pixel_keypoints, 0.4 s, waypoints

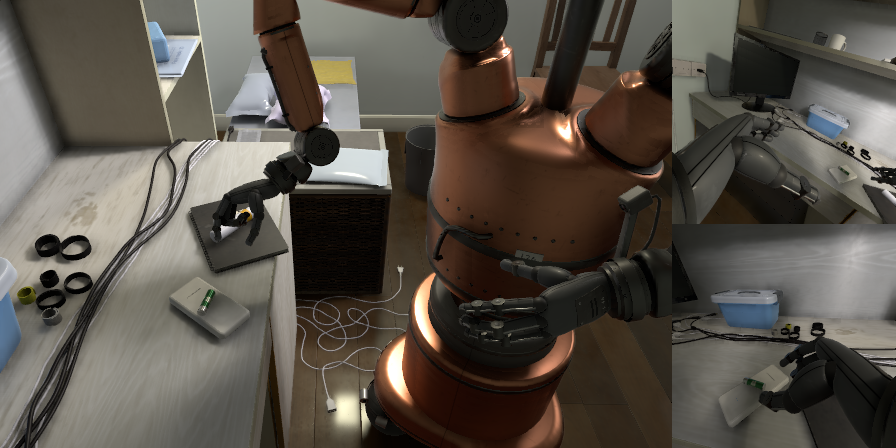R -174 21 872, -18 97 -19, -98 -16 12, 27, tips 13 12 105, 13 66 105, 6 36 62, -8 34 55. L 170 71 565, -73 -8 68, 63 -46 63, 81, tips 13 10 103, 18 -89 104, 3 -89 105, -11 -90 102. Camera 680, 1 -78 -63

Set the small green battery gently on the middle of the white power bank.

R417411504417513503388506504t500500500i500500500m500500500r500500500 L770625500
